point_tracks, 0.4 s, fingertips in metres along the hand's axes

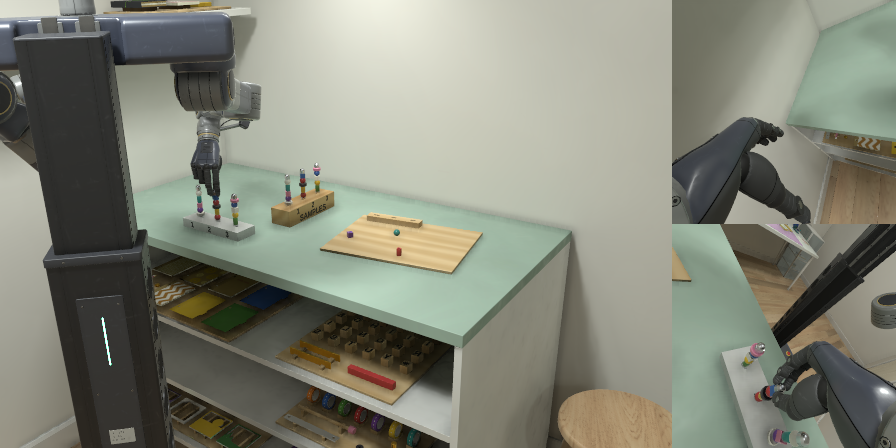R -340 -94 1835, 3 93 36, 2 36 -93, 7, tips 15 35 124, 24 57 126, 6 58 125, -10 42 58, -21 40 52. L -713 -169 1704, 2 93 36, 17 35 -92, 96, tips 15 12 123, 21 -106 124, 4 -106 125, -13 -107 122, -28 -104 102. Base. Camera 683, -2 -93 -36
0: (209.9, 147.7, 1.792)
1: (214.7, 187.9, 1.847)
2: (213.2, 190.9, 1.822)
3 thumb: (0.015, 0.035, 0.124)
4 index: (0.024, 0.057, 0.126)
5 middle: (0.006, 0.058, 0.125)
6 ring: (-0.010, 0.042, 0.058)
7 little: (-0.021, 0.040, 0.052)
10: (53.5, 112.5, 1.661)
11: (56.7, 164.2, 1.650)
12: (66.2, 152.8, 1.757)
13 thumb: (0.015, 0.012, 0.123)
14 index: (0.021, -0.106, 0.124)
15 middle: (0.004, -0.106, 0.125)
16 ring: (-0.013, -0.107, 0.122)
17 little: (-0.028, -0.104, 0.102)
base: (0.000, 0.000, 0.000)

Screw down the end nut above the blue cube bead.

0: (210.1, 147.9, 1.791)
1: (216.0, 188.5, 1.842)
2: (212.0, 190.6, 1.825)
3 thumb: (0.016, 0.045, 0.121)
4 index: (0.023, 0.052, 0.124)
5 middle: (0.006, 0.054, 0.123)
6 ring: (-0.010, 0.042, 0.057)
7 little: (-0.021, 0.041, 0.051)
10: (53.4, 112.6, 1.661)
11: (56.6, 164.2, 1.650)
12: (66.1, 152.8, 1.757)
